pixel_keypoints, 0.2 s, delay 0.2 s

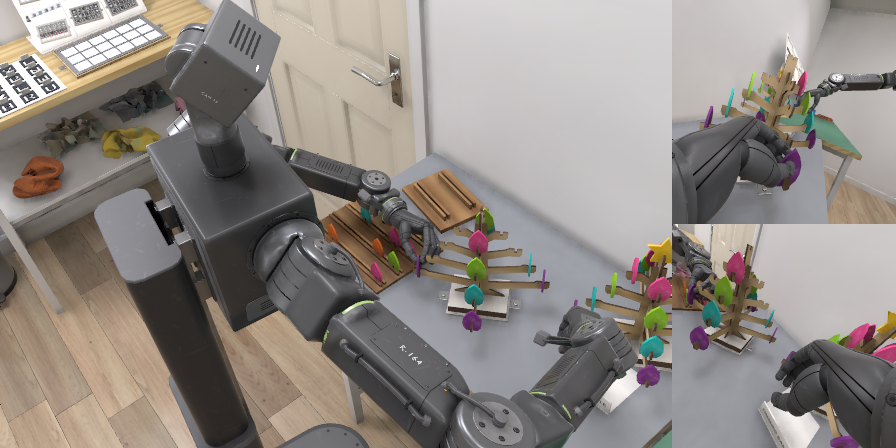R 384 199 1175, -9 57 81, 37 -74 56, 14, tips 10 28 104, 18 54 105, 4 54 105, -10 61 102, -23 63 92. L 167 70 1415, 0 93 -38, -92 15 37, 0, tips 12 -36 103, 18 -49 105, 3 -47 105, -11 -61 102, -23 -63 92. Base. Camera 1139, -13 -72 -69

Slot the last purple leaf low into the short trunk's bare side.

R752624500723685501726664499t500500500i500500500m500500500l500500500 L578472501575553502587550500t500495498i499504499m500504498r500500500l500500500 B500500500
